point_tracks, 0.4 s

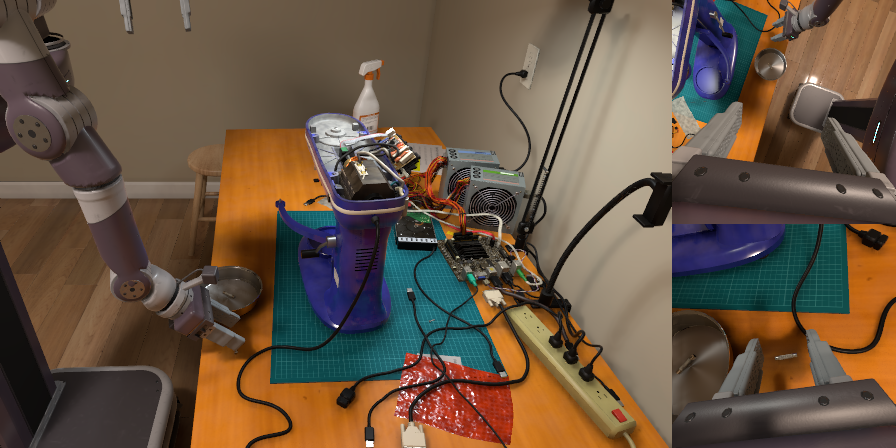R -196 203 969, 63 51 58, 30 53 -79, 52. L -335 -376 962, 9 98 19, -97 13 -22, 94. Camera 1499, 4 -84 -55
0: (181.2, 303.0, 0.899)
1: (229.5, 316.9, 0.997)
2: (234.8, 343.1, 0.940)
10: (147.6, -44.4, 0.939)
11: (125.7, 25.4, 0.950)
12: (188.7, 22.8, 0.975)

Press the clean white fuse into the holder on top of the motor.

0: (181.6, 306.9, 0.906)
1: (229.8, 321.9, 1.001)
2: (234.5, 345.1, 0.951)
10: (147.7, -44.3, 0.940)
11: (125.8, 25.5, 0.950)
12: (188.8, 22.8, 0.975)
